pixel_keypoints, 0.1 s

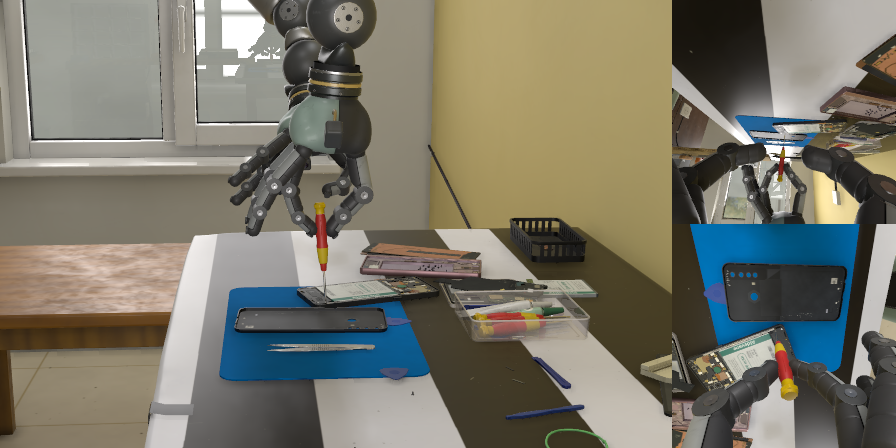R -16 -1 1130, -10 97 23, -99 -7 -13, 5, tips 0 -12 144, 23 78 145, 0 11 146, -23 78 145. L -34 -39 1349, 3 85 -53, 100 -1 5, 29, tips 0 24 129, 23 -102 129, 0 -23 131, -23 -103 129. Base. Camera 1051, 0 -97 -22

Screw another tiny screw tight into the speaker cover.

R494345496494501496478497505t500520490i500500500m500471483r500500500 L473353500492456500457457500t500500500i500501501m500500500r500500500 B500500500
